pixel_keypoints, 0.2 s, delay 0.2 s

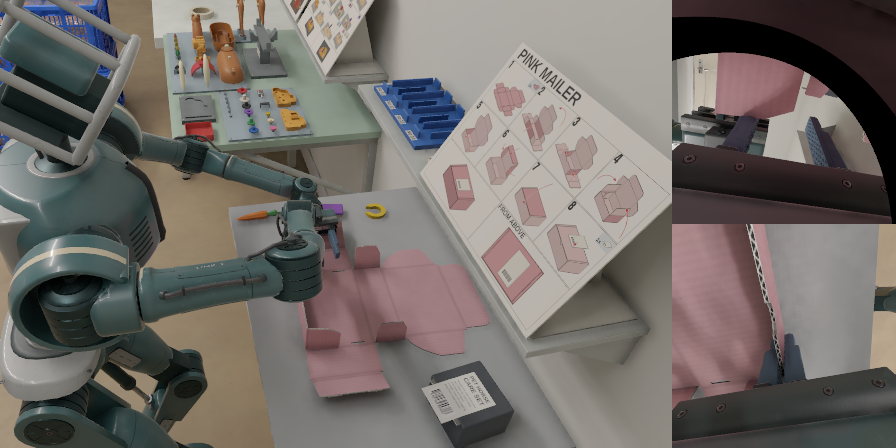R -90 142 1312, -7 77 64, -97 10 -23, 4. L -31 70 1334, 25 73 -64, 96 -11 24, 57. Base. Camera 981, 6 -77 -64

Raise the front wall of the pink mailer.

R460536503463593503456594504 L494463493531516509488529499 B500500500
